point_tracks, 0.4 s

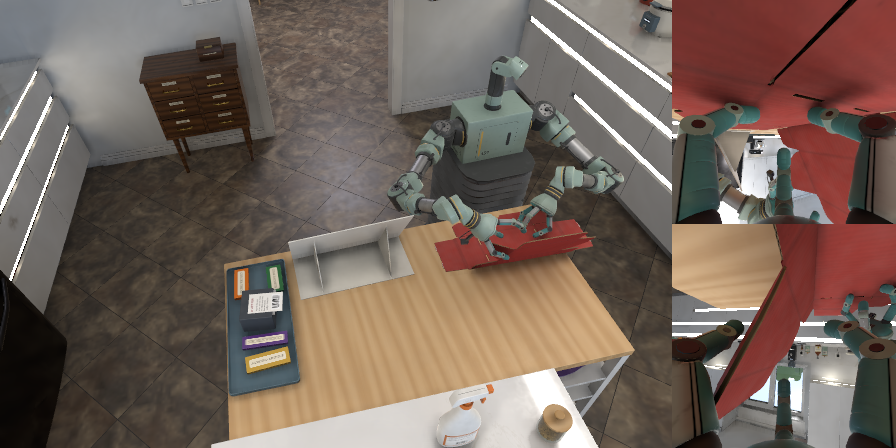R 576 55 1557, 85 43 30, 33 -88 33, 100, tips 0 -58 147, 50 29 146, -50 29 146. L 719 22 1769, -54 83 18, 83 56 -10, 61, tips 0 37 140, 33 -19 141, -34 -20 142. Base. Camera 1370, -8 -69 -72
0: (480.7, 224.2, 1.521)
1: (504.3, 255.9, 1.538)
2: (511.7, 223.7, 1.577)
3: (0.000, -0.058, 0.147)
4: (0.050, 0.029, 0.146)
5: (-0.050, 0.029, 0.146)
10: (544.6, 202.5, 1.748)
11: (534.4, 234.9, 1.765)
12: (515.9, 223.0, 1.773)
13: (0.000, 0.037, 0.140)
14: (0.033, -0.019, 0.141)
15: (-0.034, -0.020, 0.142)
base: (0.000, 0.000, 0.000)

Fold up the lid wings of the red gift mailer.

0: (474.8, 220.7, 1.503)
1: (492.1, 256.3, 1.526)
2: (501.3, 226.1, 1.576)
5: (-0.050, 0.028, 0.146)
10: (545.7, 200.9, 1.733)
11: (532.6, 231.7, 1.753)
12: (519.7, 223.6, 1.759)
13: (0.000, 0.027, 0.133)
14: (0.021, -0.012, 0.133)
15: (-0.020, -0.012, 0.133)
